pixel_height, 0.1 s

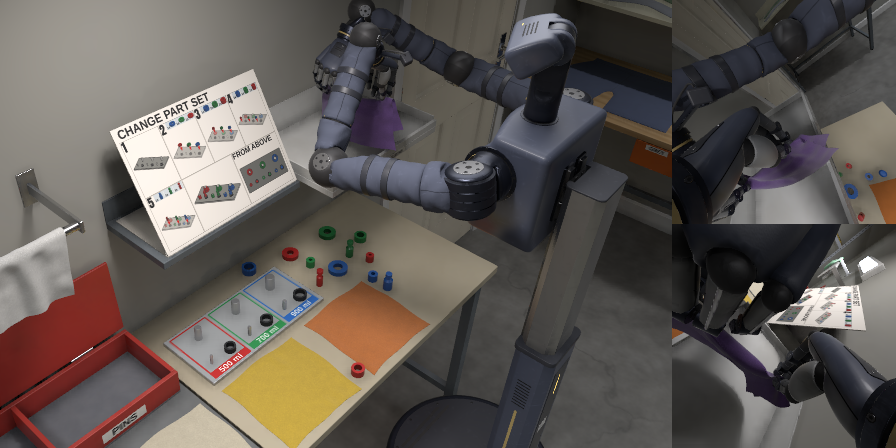R 25 887 1701, -15 98 11, -51 2 -86, 0, tips 15 32 124, 21 44 124, 4 44 124, -12 47 121, -28 49 109. L 156 859 1636, -4 100 4, -51 1 -86, 0, tips 15 -49 122, 23 -55 126, 4 -43 123, -12 -47 122, -28 -49 109. Base. Camera 1431, 3 62 79, 100 -4 0

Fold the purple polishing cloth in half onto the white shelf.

R334085544502503499500t501516495i499493497m500498499r500500500l501500500 L384090572502503499500t506468480i496523488m501507495l500500500 B500500500
